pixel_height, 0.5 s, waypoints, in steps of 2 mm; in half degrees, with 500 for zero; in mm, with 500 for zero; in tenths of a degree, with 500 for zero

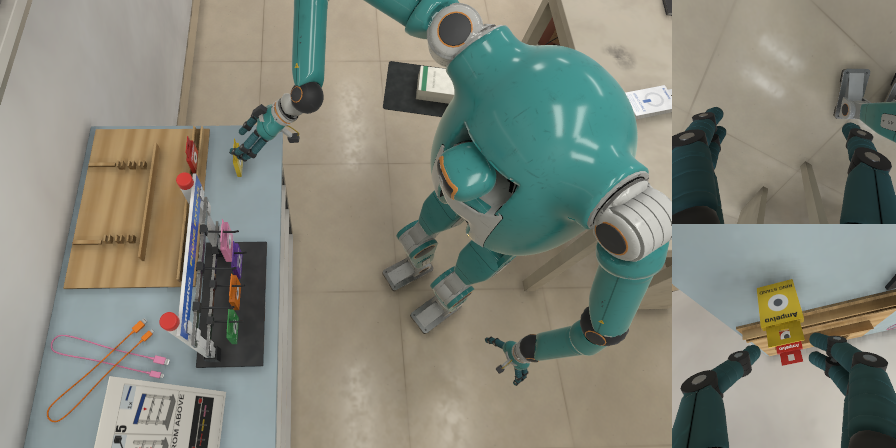R -208 1015 659, -71 70 -4, -9 -14 -99, 54, tips 0 -35 146, 12 36 147, -12 36 147. L 572 1565 213, 0 100 0, -55 0 84, 126, tips 0 75 145, 12 -74 147, -12 -74 147. Base. Camera 1916, 2 92 40, 100 -3 0

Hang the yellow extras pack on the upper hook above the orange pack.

R233146440500503499501i500501500m500500499 L503359176 B500500500
